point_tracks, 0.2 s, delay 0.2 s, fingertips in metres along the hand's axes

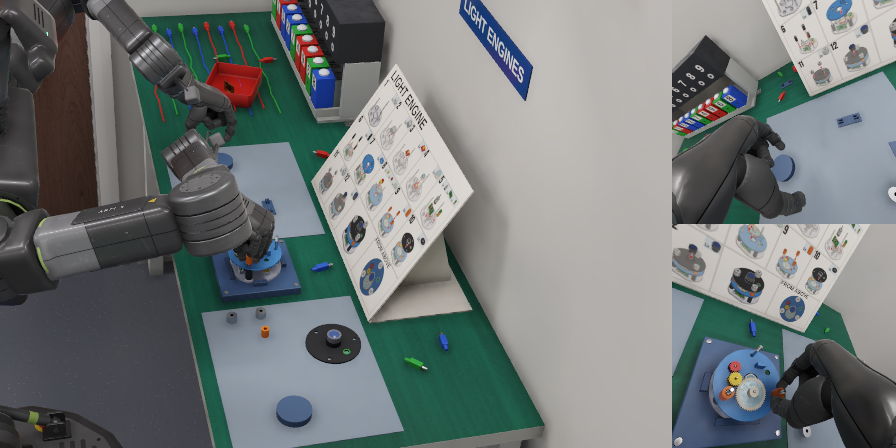R -148 55 1855, -8 80 60, 98 16 -9, 2, tips 16 33 124, 16 56 125, 6 45 63, -10 43 56, -22 42 51. L -241 -160 2055, -8 79 60, -82 29 -49, 40, tips 15 -9 124, 15 -84 125, 7 -44 75, -9 -40 66, -21 -39 59. Base. Camera 1246, 8 -79 -60
0: (252.0, 198.5, 1.783)
1: (243.6, 253.8, 1.856)
2: (256.1, 255.9, 1.854)
3 thumb: (0.016, 0.033, 0.124)
4 index: (0.016, 0.056, 0.125)
5 middle: (0.006, 0.045, 0.063)
6 ring: (-0.010, 0.043, 0.056)
7 little: (-0.022, 0.042, 0.051)
10: (210.0, 85.1, 1.982)
11: (195.8, 143.5, 2.040)
12: (223.1, 135.6, 2.070)
13 thumb: (0.015, -0.009, 0.124)
14 index: (0.015, -0.084, 0.125)
15 middle: (0.007, -0.044, 0.075)
16 ring: (-0.009, -0.040, 0.066)
17 little: (-0.021, -0.039, 0.059)
base: (0.000, 0.000, 0.000)

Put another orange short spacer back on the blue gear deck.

0: (251.7, 201.3, 1.787)
1: (243.7, 256.4, 1.859)
2: (255.2, 258.3, 1.858)
3 thumb: (0.016, 0.042, 0.121)
4 index: (0.017, 0.050, 0.123)
6 ring: (-0.010, 0.044, 0.056)
7 little: (-0.021, 0.041, 0.052)
10: (210.0, 85.1, 1.982)
11: (195.9, 143.5, 2.040)
12: (222.9, 135.6, 2.069)
14 index: (0.015, -0.085, 0.125)
16 ring: (-0.010, -0.040, 0.066)
